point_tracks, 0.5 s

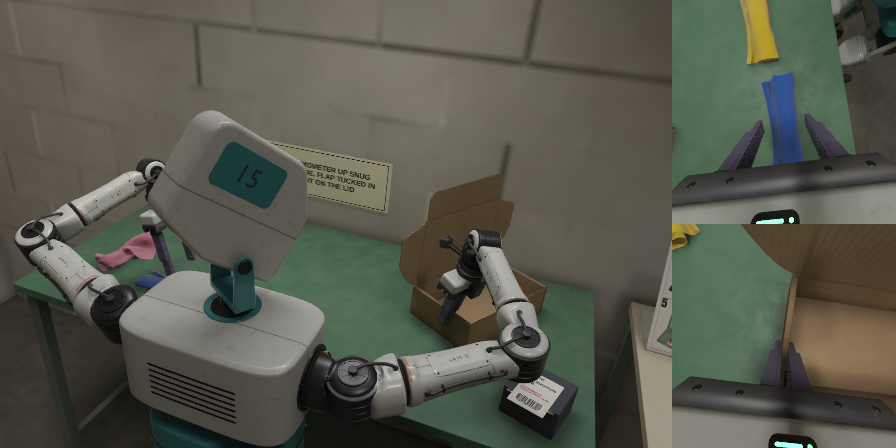R 273 234 1387, -21 74 64, 81 -24 54, 9. L -414 104 1473, 17 91 37, -42 41 -81, 75. Camera 901, 5 -88 -47
0: (461.0, 284.4, 1.311)
1: (440.0, 318.4, 1.379)
2: (448.1, 314.6, 1.395)
10: (166.7, 221.0, 1.429)
11: (167.8, 270.7, 1.434)
12: (190.7, 254.1, 1.512)

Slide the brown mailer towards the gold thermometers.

0: (438.2, 278.3, 1.329)
1: (420.6, 310.3, 1.405)
2: (429.5, 308.4, 1.415)
